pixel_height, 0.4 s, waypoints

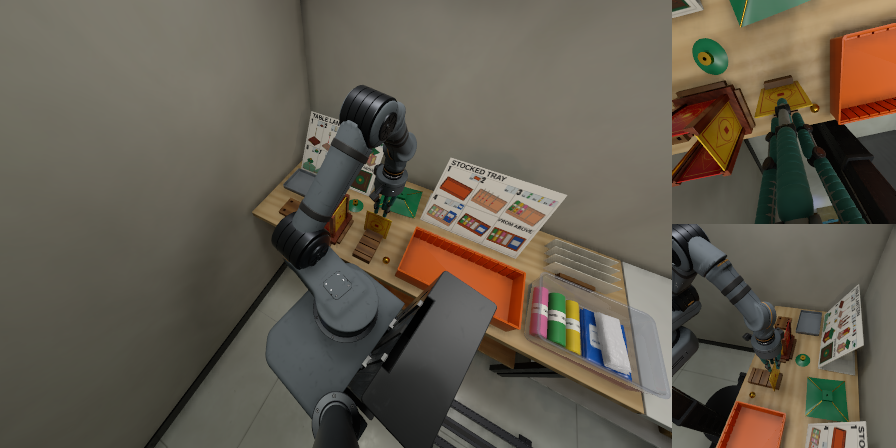R 179 697 533, 0 100 1, 100 0 2, 26. Camera 882, 0 83 56, 100 0 0

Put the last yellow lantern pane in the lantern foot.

R378215155503501498500
